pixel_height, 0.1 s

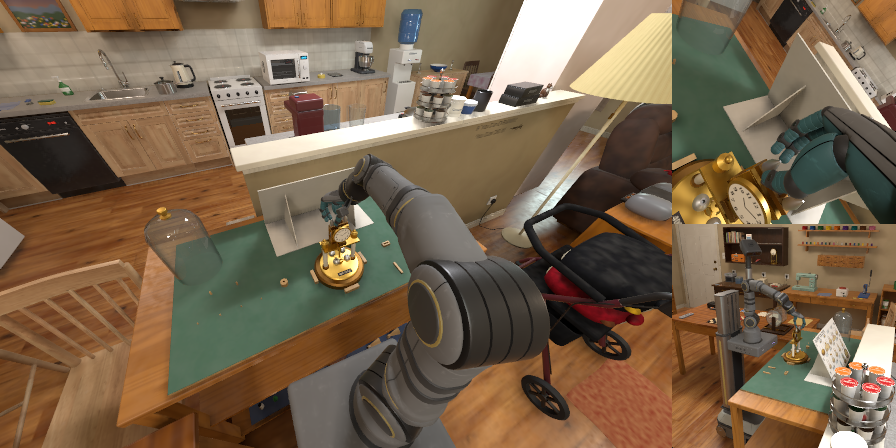R -11 422 471, -2 100 0, -70 -1 72, 18, tips 13 24 104, 20 54 105, 5 54 105. Base. Camera 660, 0 68 73, 100 0 0

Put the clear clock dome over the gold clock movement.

R331217244500500500501t500500500i500500500m500500500 B500500500
